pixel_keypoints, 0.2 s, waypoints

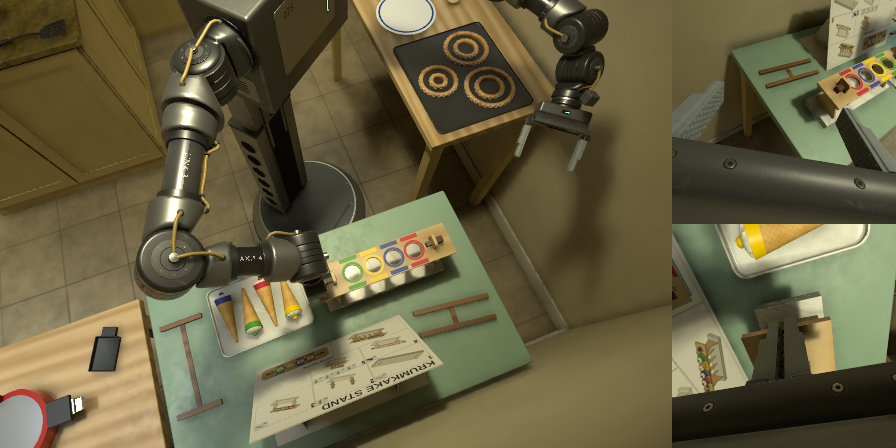R -56 155 1019, 3 37 93, -34 -87 36, 4. L 485 -150 930, -29 94 17, -94 -31 16, 110. Base. Camera 1149, -3 -37 -93

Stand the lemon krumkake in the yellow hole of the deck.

R473571500480597499476581501 L726326500
